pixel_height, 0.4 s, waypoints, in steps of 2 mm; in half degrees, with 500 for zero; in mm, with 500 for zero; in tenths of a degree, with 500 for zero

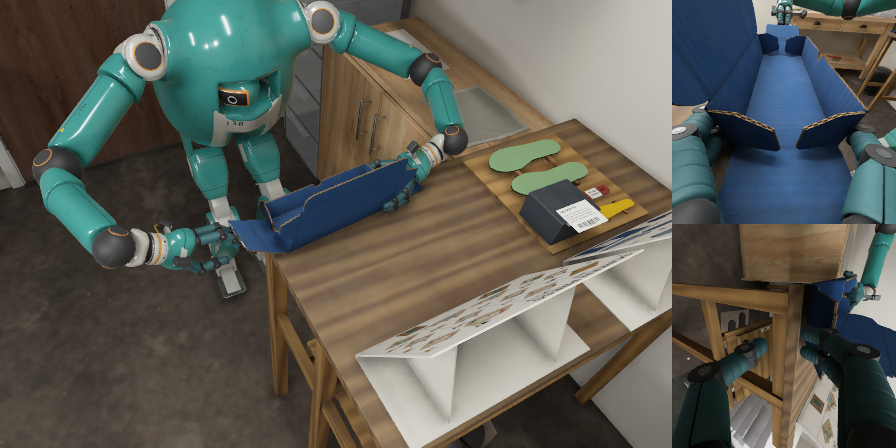R -173 835 659, 74 52 43, 41 -85 33, 33, tips 0 -26 145, 12 25 147, -12 25 147. L 149 834 862, -82 30 -49, -51 0 86, 113, tips 0 70 145, 12 -63 147, -12 -57 147. Base. Camera 1716, 5 74 67, 100 -7 0

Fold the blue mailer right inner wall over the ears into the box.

R256225461511497483501t500500500i500501500m500501500 L374189441501500499474t500478503i500516502m500522500 B500500500
